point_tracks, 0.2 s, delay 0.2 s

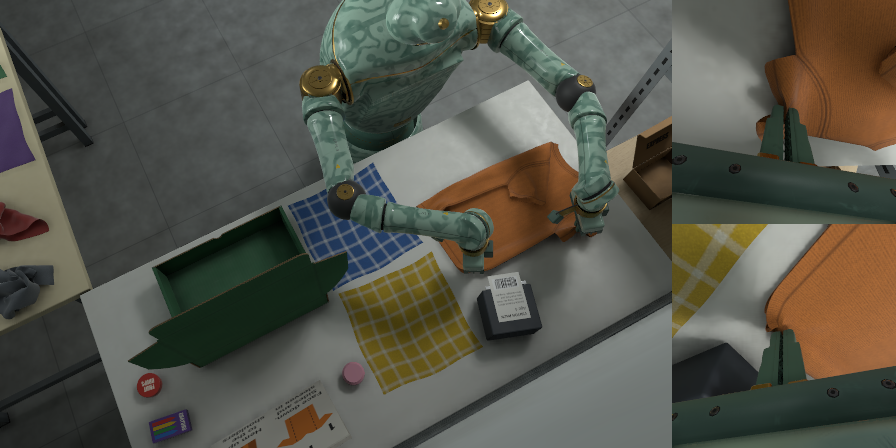R 352 101 1425, 25 43 87, 11 -90 42, 2. L 619 4 1427, 22 38 90, -8 -91 41, 4. Base. Camera 2210, -5 -37 -93
0: (472.3, 243.7, 1.320)
1: (473.9, 266.8, 1.420)
2: (474.0, 258.8, 1.429)
10: (587.5, 205.0, 1.319)
11: (577.8, 220.2, 1.432)
12: (580.3, 228.9, 1.422)
base: (0.000, 0.000, 0.000)

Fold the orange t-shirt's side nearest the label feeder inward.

0: (469.9, 237.7, 1.316)
1: (472.9, 262.1, 1.413)
2: (471.4, 255.0, 1.423)
10: (585.2, 191.7, 1.304)
11: (575.2, 208.9, 1.416)
12: (579.4, 218.0, 1.404)
